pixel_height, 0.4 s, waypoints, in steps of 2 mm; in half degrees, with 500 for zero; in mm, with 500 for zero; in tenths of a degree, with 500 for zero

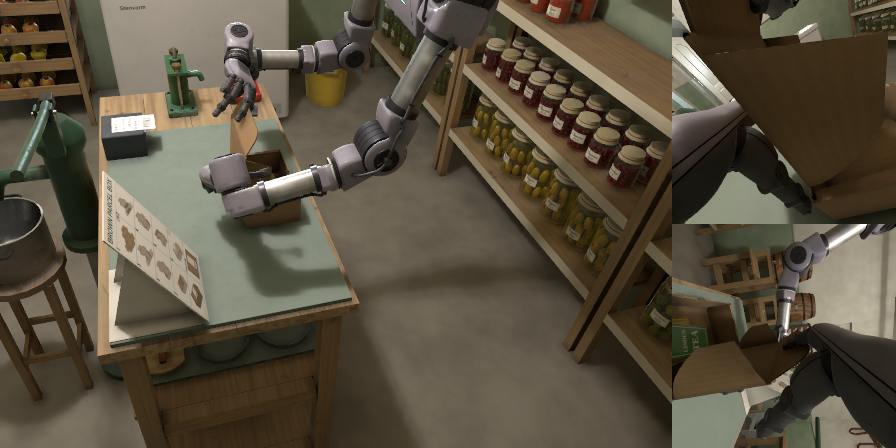R -218 703 1185, -41 64 -65, 64 -31 -71, 96, tips 15 -12 123, 26 107 124, 5 109 125, -11 40 66, -27 37 59. L -210 853 1064, 1 98 21, 46 18 -87, 96, tips 15 12 123, 26 -105 124, 5 -107 126, -11 -40 66, -27 -38 59. Base. Camera 1726, 4 66 75, 100 -6 0

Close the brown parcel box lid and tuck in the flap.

R227116510487500533500t500500500i500497501m500495501r500500498l499501499 L228194437500500500500t500500500i500499500m500500500r500500500l500500500 B500500499
